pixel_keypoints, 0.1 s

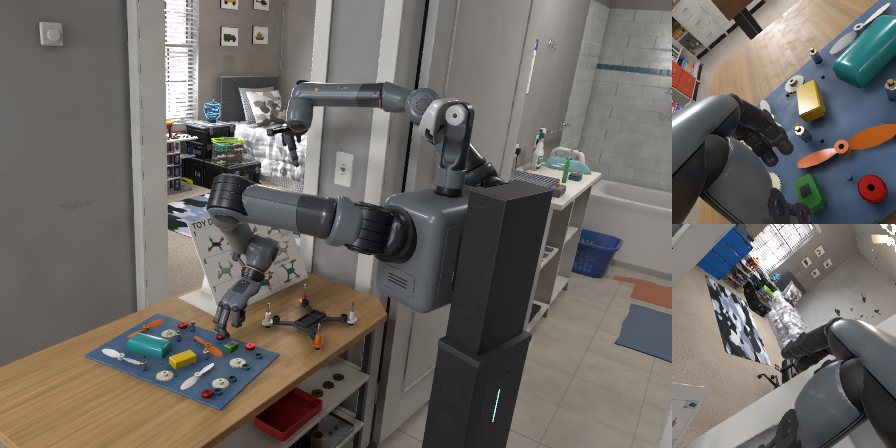R -139 -228 1746, 3 73 69, -26 -65 71, 96, tips 17 -13 122, 29 106 123, 6 107 125, -18 107 121. L -278 273 1467, -10 94 33, 48 -25 84, 47, tips 17 -15 123, 27 -79 124, 6 -79 124, -13 -40 67. Base. Camera 828, 8 -94 -32

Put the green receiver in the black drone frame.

R452343500t500500500i500500500m500500500r500500500 L397593501404645503386662498t500500500i500500500m500500500r500500500 B500500500
